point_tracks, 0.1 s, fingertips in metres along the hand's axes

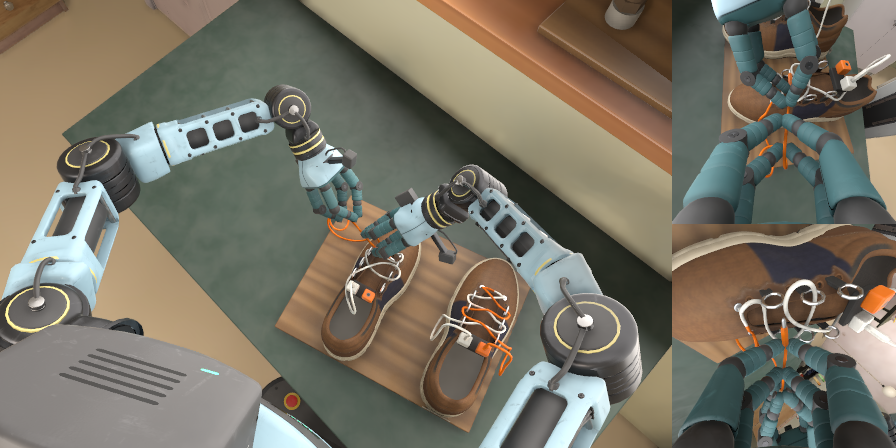R 70 28 953, -65 34 67, -51 46 -73, 0, tips 18 -7 131, 19 10 131, -19 4 133, -19 -7 132. L 19 -20 962, 45 77 45, -59 63 -50, 0, tips 18 4 133, 19 -8 133, -19 -5 133, -19 7 132. Base. Camera 1025, -6 -38 -92
0: (425.3, 215.1, 0.872)
1: (376.6, 236.2, 0.960)
2: (371.5, 241.5, 0.945)
3 thumb: (0.018, -0.007, 0.131)
4 index: (0.019, 0.010, 0.131)
5 middle: (-0.019, 0.004, 0.133)
6 ring: (-0.019, -0.007, 0.132)
10: (314.7, 156.9, 0.908)
11: (342.2, 215.3, 0.957)
12: (348.6, 208.4, 0.967)
13 thumb: (0.018, 0.004, 0.133)
14 index: (0.019, -0.008, 0.133)
15 middle: (-0.019, -0.005, 0.133)
16 ring: (-0.019, 0.007, 0.132)
base: (0.000, 0.000, 0.000)

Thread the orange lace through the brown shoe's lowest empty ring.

0: (425.4, 216.4, 0.875)
1: (376.9, 237.2, 0.964)
2: (371.8, 242.6, 0.949)
3 thumb: (0.018, -0.001, 0.128)
4 index: (0.019, 0.000, 0.127)
5 middle: (-0.019, -0.010, 0.126)
6 ring: (-0.019, 0.007, 0.126)
10: (315.4, 157.5, 0.910)
11: (342.8, 215.6, 0.959)
12: (349.2, 208.8, 0.969)
13 thumb: (0.018, -0.002, 0.130)
14 index: (0.019, 0.001, 0.129)
15 middle: (-0.019, 0.002, 0.129)
16 ring: (-0.019, -0.001, 0.129)
